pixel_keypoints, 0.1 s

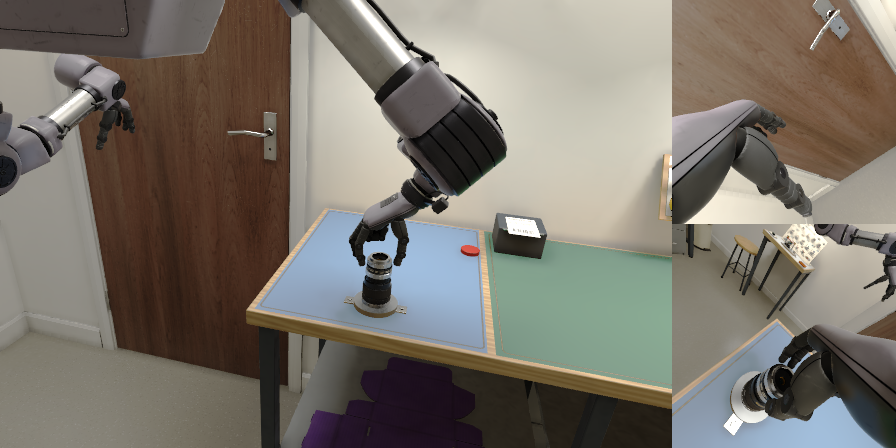R 87 70 927, -3 91 41, -100 -6 5, 55, tips 14 12 125, 24 82 126, 5 81 125, -11 40 66, -27 38 60. L -564 -225 1175, -29 75 59, -23 54 -81, 96, tips 15 12 123, 26 -105 124, 5 -106 125, -16 -106 122, -40 -102 103. Base. Camera 544, 5 -91 -40

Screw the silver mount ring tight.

R547467501559546516525552485t500500500i500500500r500500499l500500500 L280303500265381500293355500 B500500500
